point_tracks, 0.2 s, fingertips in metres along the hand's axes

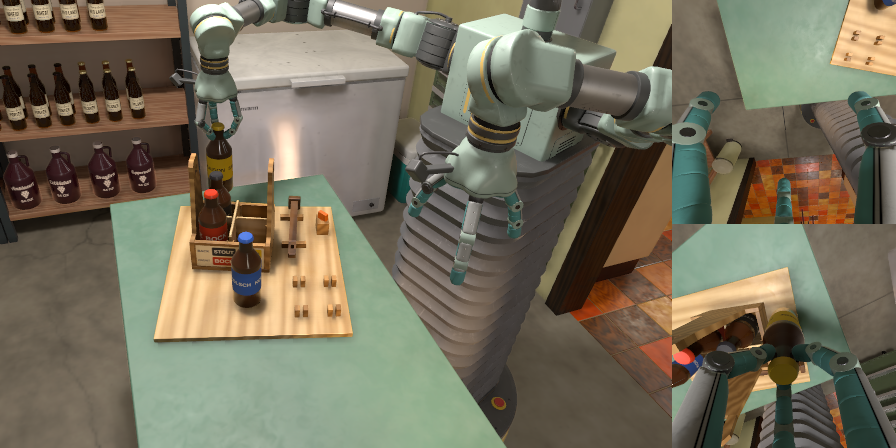R -273 -214 1248, -8 79 61, 60 -44 66, 21, tips 0 -19 146, 16 9 146, -16 9 146. L 175 17 743, -8 79 61, -71 -47 52, 142, tips 0 82 147, 71 -41 147, -71 -41 147. Base. Camera 860, 8 -79 -61
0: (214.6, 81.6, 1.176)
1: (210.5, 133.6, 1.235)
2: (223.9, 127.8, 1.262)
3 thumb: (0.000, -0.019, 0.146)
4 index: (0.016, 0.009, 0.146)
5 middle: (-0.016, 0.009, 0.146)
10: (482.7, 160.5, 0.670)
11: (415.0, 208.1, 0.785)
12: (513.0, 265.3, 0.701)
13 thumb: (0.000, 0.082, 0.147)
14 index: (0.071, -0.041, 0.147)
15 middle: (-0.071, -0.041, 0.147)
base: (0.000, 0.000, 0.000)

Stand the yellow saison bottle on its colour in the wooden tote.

0: (236.9, 74.7, 1.144)
1: (235.4, 127.7, 1.208)
2: (241.6, 123.1, 1.227)
3 thumb: (0.000, 0.007, 0.130)
4 index: (-0.016, -0.010, 0.120)
5 middle: (0.018, -0.010, 0.119)
10: (483.0, 160.8, 0.670)
11: (415.1, 208.3, 0.785)
12: (513.1, 265.6, 0.701)
